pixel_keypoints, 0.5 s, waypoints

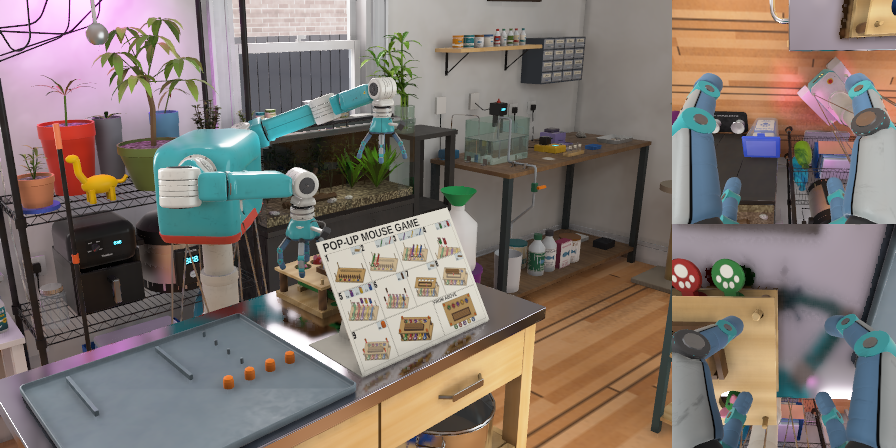R -80 104 1621, 2 96 29, -100 1 6, 94, tips 0 -53 123, 54 0 123, 0 54 123, -54 0 123. L 149 -221 2071, 2 96 29, -10 29 -95, 126, tips 0 73 123, 73 0 123, 0 -73 123, -73 0 123. Base. Camera 1625, -2 -96 -29

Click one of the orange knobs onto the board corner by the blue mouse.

R425534443451605445404604445t500500500i500500500m500500500r500500500 L545341500 B500500500
